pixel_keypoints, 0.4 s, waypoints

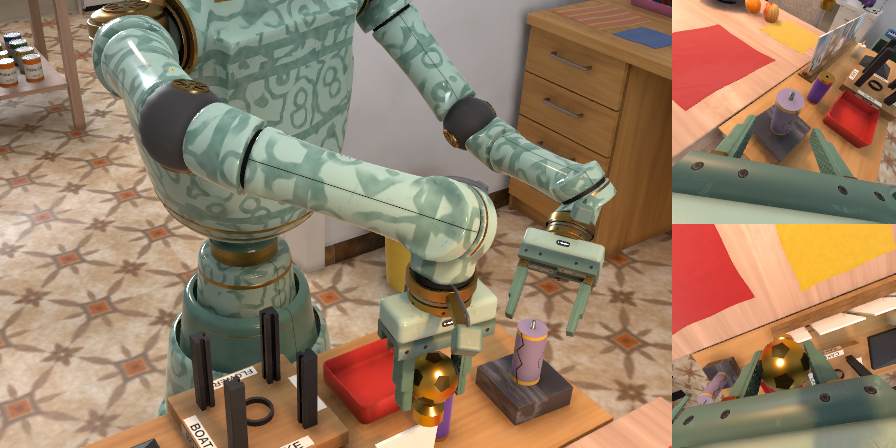R 101 175 887, -1 86 52, -92 20 -35, 54. L 285 130 1158, -38 86 -33, -89 -25 38, 75. Base. Camera 816, 1 -85 -52

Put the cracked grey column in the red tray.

R602608500619732498566755502 L714573470655673470722705468 B500500500
